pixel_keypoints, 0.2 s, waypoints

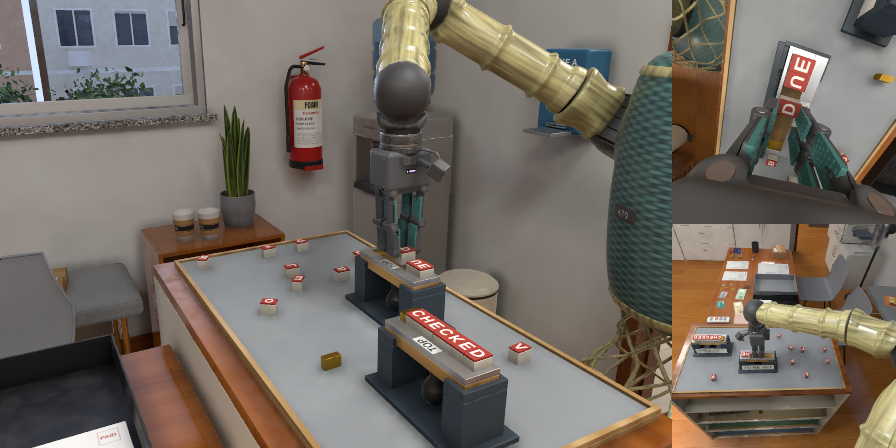R 99 26 930, 1 95 31, -88 15 -44, 25. Camera 445, -1 -95 -31

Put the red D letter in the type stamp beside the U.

R564415499568524493557528505
